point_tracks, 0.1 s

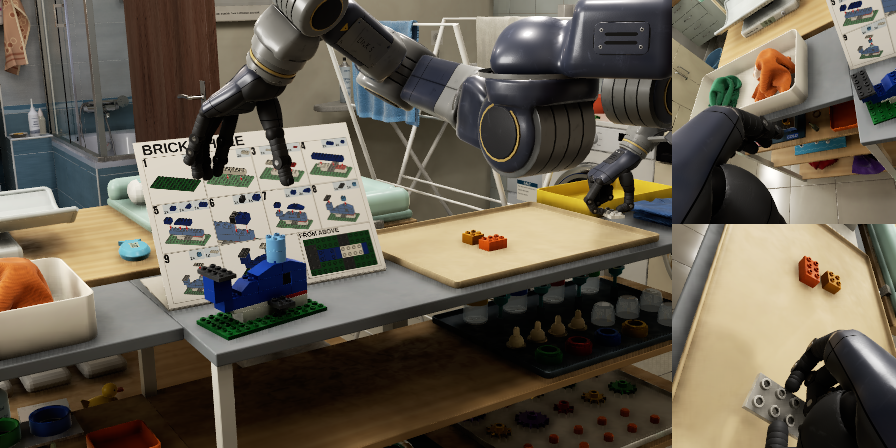R 570 -18 1760, 5 97 26, -98 10 -18, 16, tips 17 25 107, 17 67 108, 6 44 63, -10 41 56, -22 41 51. L -108 -64 1039, 3 97 25, 82 12 -57, 96, tips 15 12 123, 21 -106 124, 4 -106 125, -13 -107 122, -28 -104 102. Base. Camera 487, -3 -97 -25
0: (610.2, 157.8, 1.729)
1: (616.1, 213.6, 1.763)
2: (600.3, 215.3, 1.756)
3: (0.017, 0.025, 0.107)
4: (0.017, 0.067, 0.108)
5: (0.006, 0.044, 0.063)
6: (-0.010, 0.041, 0.056)
7: (-0.022, 0.041, 0.051)
10: (242.2, 72.5, 1.009)
11: (284.5, 175.3, 1.006)
12: (213.1, 167.3, 1.072)
13: (0.015, 0.012, 0.123)
14: (0.021, -0.106, 0.124)
15: (0.004, -0.106, 0.125)
16: (-0.013, -0.107, 0.122)
17: (-0.028, -0.104, 0.102)
base: (0.000, 0.000, 0.000)

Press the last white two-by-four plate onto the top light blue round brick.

0: (610.4, 155.1, 1.728)
1: (613.0, 211.4, 1.761)
2: (603.9, 212.3, 1.757)
3: (0.018, 0.038, 0.102)
4: (0.019, 0.054, 0.102)
5: (0.006, 0.045, 0.063)
6: (-0.011, 0.043, 0.056)
10: (242.1, 72.4, 1.009)
11: (284.6, 175.1, 1.006)
12: (213.2, 167.2, 1.072)
